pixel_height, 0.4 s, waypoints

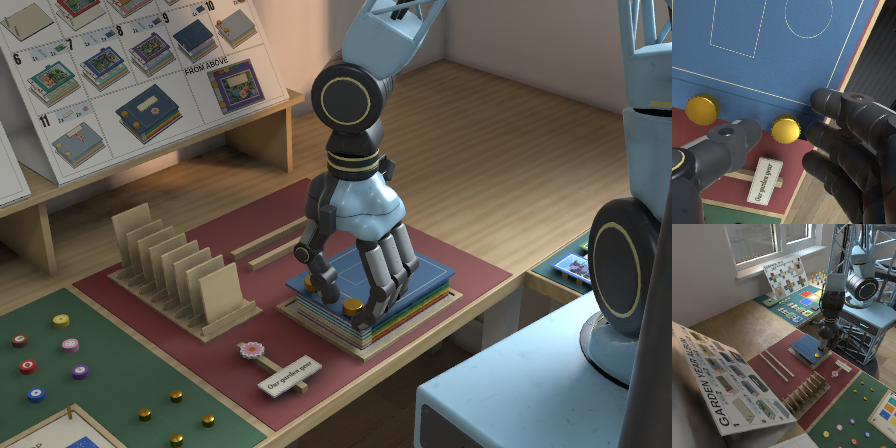R 19 675 982, 0 100 -1, 86 0 -51, 36, tips 0 -31 175, 30 29 178, 0 29 178, -30 28 178. Camera 747, 0 50 86, 100 0 0

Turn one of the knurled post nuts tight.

R351295072500510500483t500511500i500489500m500494499r500493500
